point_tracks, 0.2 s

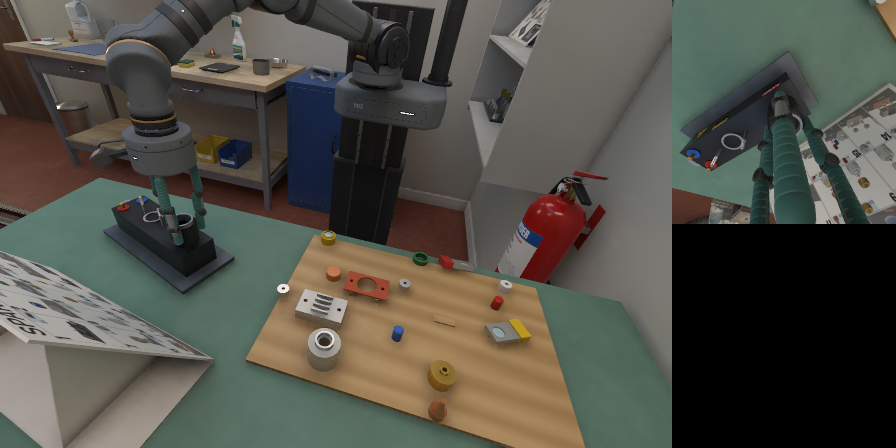R -304 6 627, -8 80 60, 90 31 -30, 50. Base. Camera 507, 8 -80 -60
0: (167.9, 172.0, 0.555)
1: (169.0, 220.5, 0.637)
2: (195.8, 231.7, 0.616)
base: (0.000, 0.000, 0.000)

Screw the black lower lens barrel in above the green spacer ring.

0: (167.8, 171.9, 0.555)
1: (170.1, 218.0, 0.644)
2: (194.9, 234.3, 0.610)
